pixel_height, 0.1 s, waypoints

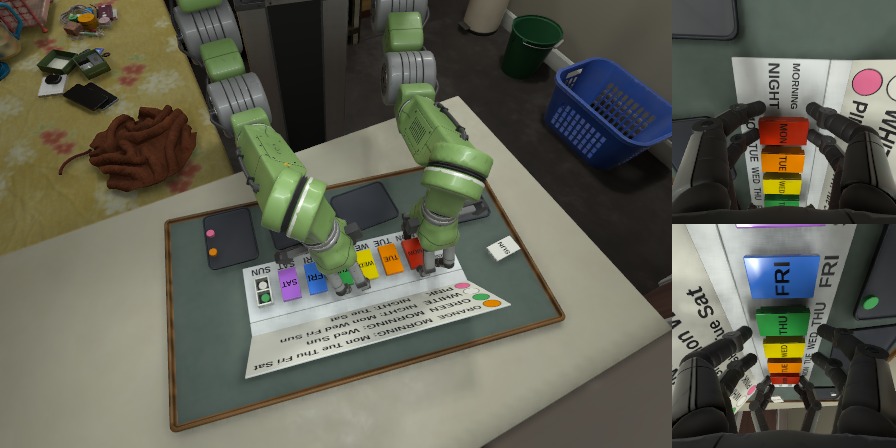R 27 609 257, 31 95 8, -26 0 97, 72, tips 19 -43 146, 18 45 147, -18 42 146, -18 -42 146. L 174 627 295, 5 100 2, 25 1 -97, 44, tips 18 32 146, 18 -28 145, -18 -36 146, -18 36 146. Base. Camera 666, 0 87 49, 100 0 0

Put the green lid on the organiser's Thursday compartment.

R348263057500500500498t500500500i500498500m500501500r500500500 L422248039500500500525t500514501i500483501m500492500r500509500 B500500500
